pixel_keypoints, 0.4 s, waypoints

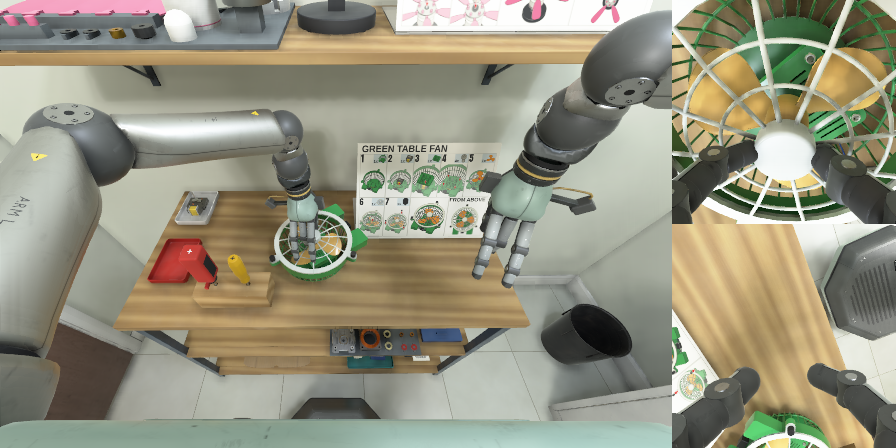R 288 21 494, -2 65 76, -33 72 -62, 30, tips 0 -25 145, 23 102 129, 0 23 147, -23 102 129. L -66 27 722, 14 69 71, 20 -72 66, 32, tips 0 26 144, 23 -79 145, 0 -24 146, -23 -79 145. Base. Head 0 50. Camera 695, 0 -64 -77

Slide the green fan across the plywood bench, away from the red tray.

R603495662582538624580562635t500500500i500500500m500500500r500500500 L478497426488534433487551444t500468486i500500500m500545475r500500500 B500500500
